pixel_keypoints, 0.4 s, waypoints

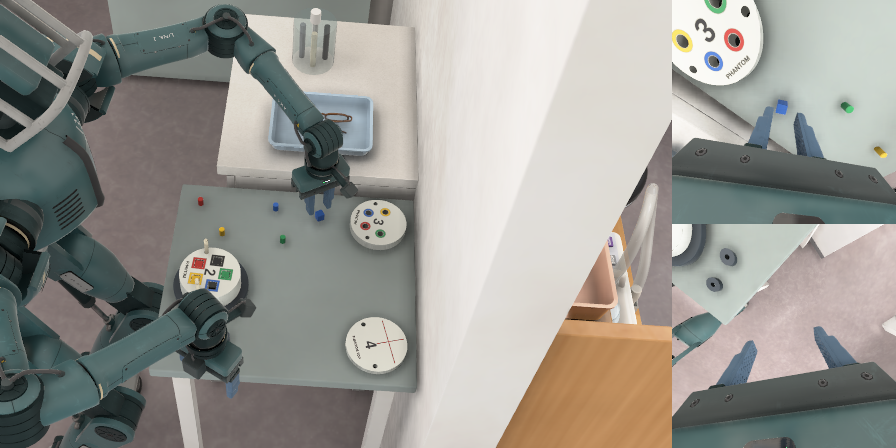R -214 260 1509, -6 59 80, 85 46 -28, 80. L -37 -40 1873, -6 59 80, -88 34 -32, 30. Base. Camera 2347, 7 -59 -80

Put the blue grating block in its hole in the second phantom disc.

R370675500351704500398748500 L486418504473478504494467503 B500500500
